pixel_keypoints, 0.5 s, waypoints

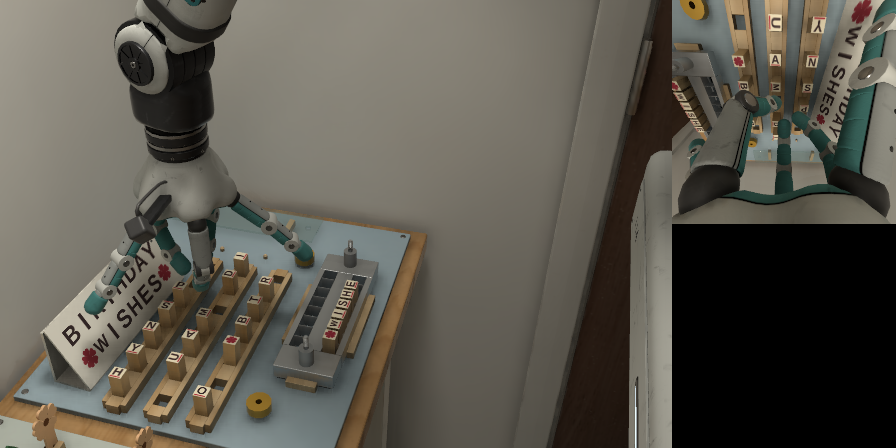R -153 49 837, 1 82 57, -37 -52 77, 21, tips 0 -19 147, 111 -36 131, 11 15 147, -10 15 147, -113 -36 129. Base. Camera 597, 0 -82 -57

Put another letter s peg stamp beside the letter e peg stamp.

R316460513342606520321587505t500500500i503499497m500499500r500500500l500500500 B500500500
